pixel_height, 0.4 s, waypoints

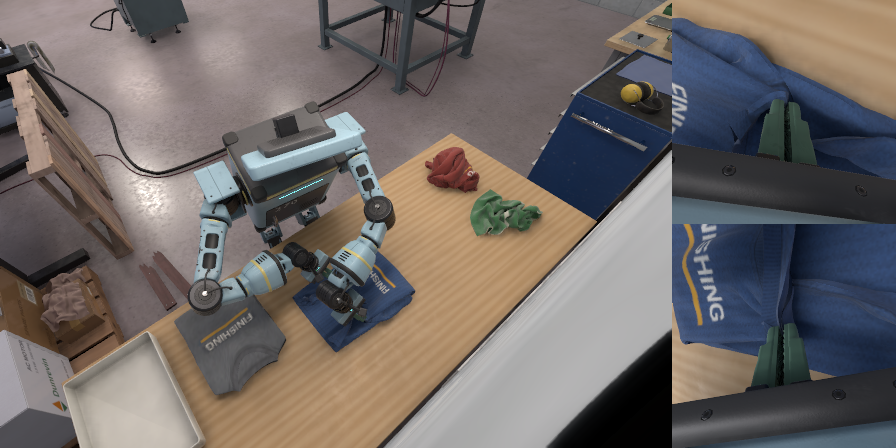R -50 1152 625, 55 83 6, -58 44 -68, 3. L 56 1155 461, 49 87 -1, -64 35 -69, 3. Base. Camera 1207, -2 80 60, 100 3 0

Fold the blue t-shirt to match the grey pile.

R338270055499501500497 L369310052499501500502 B503474494
